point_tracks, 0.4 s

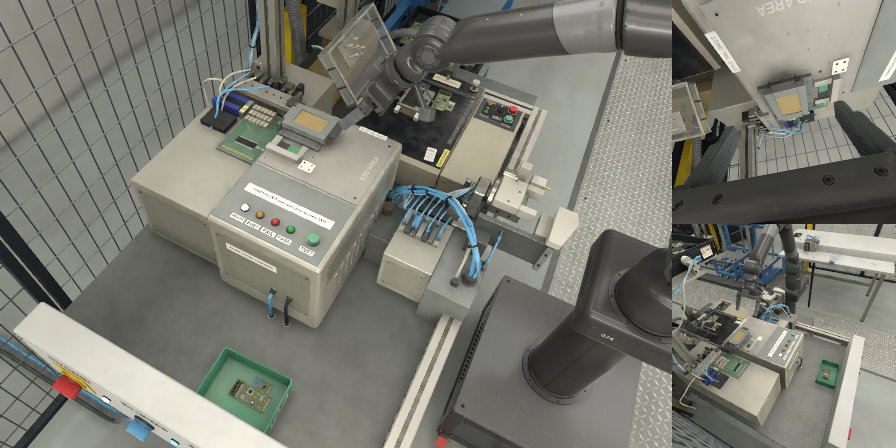R 47 -240 1016, -53 27 80, -46 70 -54, 110. Camera 1721, 6 -58 -81
0: (395.7, 74.7, 0.919)
1: (371.8, 86.6, 1.051)
2: (343.7, 123.7, 0.981)

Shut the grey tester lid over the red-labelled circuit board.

done
